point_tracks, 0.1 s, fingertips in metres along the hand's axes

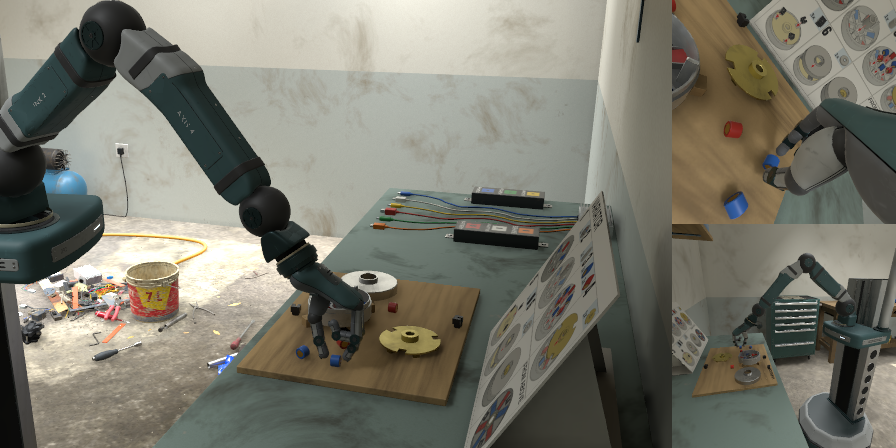R 0 192 1120, -4 99 17, 97 8 -23, 10, tips 15 29 125, 15 64 125, 7 44 74. Base. Camera 1382, 0 -95 -31
0: (338.3, 272.6, 1.100)
1: (325.3, 348.8, 1.123)
2: (344.9, 351.1, 1.117)
3 thumb: (0.015, 0.029, 0.125)
4 index: (0.015, 0.064, 0.125)
5 middle: (0.007, 0.044, 0.074)
base: (0.000, 0.000, 0.000)

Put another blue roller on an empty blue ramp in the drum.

0: (338.2, 275.4, 1.102)
1: (325.3, 351.5, 1.125)
2: (344.8, 353.8, 1.118)
3 thumb: (0.015, 0.029, 0.124)
4 index: (0.015, 0.065, 0.125)
5 middle: (0.006, 0.044, 0.074)
